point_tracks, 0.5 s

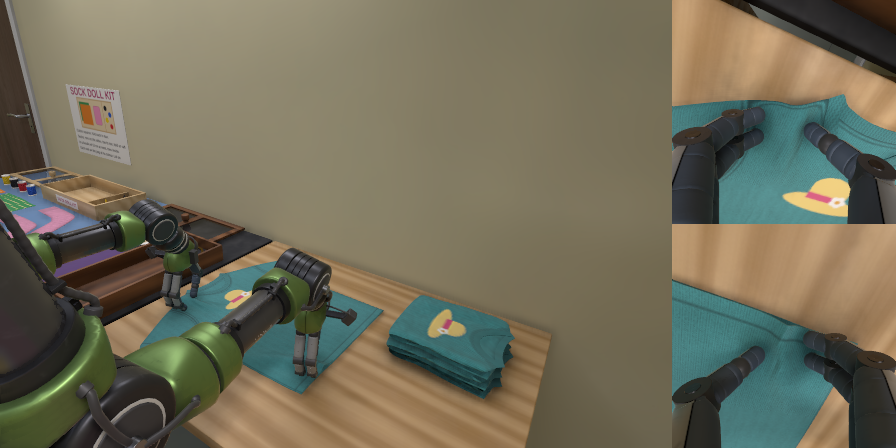R -49 263 773, -3 92 38, -16 37 -91, 36, tips 0 -27 146, 12 26 146, -12 26 147. L -359 178 955, -3 93 38, 29 -35 89, 37, tips 0 28 145, 12 -26 146, -12 -26 146. Base. Camera 557, 3 -92 -38
0: (310.0, 306.4, 0.727)
1: (312.8, 348.9, 0.799)
2: (306.6, 368.7, 0.747)
3: (0.000, -0.027, 0.146)
4: (0.012, 0.026, 0.146)
5: (-0.012, 0.026, 0.147)
10: (179.5, 252.2, 0.910)
11: (192.4, 291.1, 0.980)
12: (177.8, 303.4, 0.930)
13: (0.000, 0.028, 0.145)
14: (0.012, -0.026, 0.146)
15: (-0.012, -0.026, 0.146)
base: (0.000, 0.000, 0.000)

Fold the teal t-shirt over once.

0: (309.8, 307.9, 0.728)
1: (311.8, 352.9, 0.792)
2: (307.3, 367.2, 0.755)
3: (0.000, -0.018, 0.146)
4: (0.012, 0.018, 0.146)
5: (-0.012, 0.017, 0.146)
10: (179.5, 253.9, 0.911)
11: (190.5, 294.2, 0.975)
12: (179.5, 303.4, 0.937)
13: (0.000, 0.021, 0.145)
14: (0.012, -0.018, 0.146)
15: (-0.012, -0.018, 0.146)
